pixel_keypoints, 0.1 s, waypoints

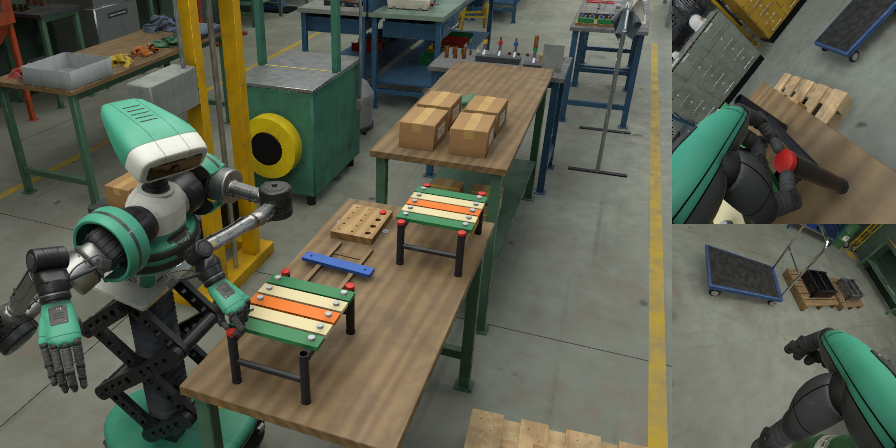R -519 285 1315, 2 87 49, 36 45 -82, 96, tips 15 -12 123, 21 106 124, 4 106 125, -13 107 122, -28 104 102. L -259 276 1639, 10 88 46, -72 -25 64, 11, tips 17 -29 106, 18 -65 108, 7 -45 63, -10 -42 56, -22 -41 51. Base. Camera 1179, -2 -88 -48

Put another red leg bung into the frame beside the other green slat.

R231637500 L389603500394660498400664502t500497499i500503499m500501501r500500500l500500500 B500500500
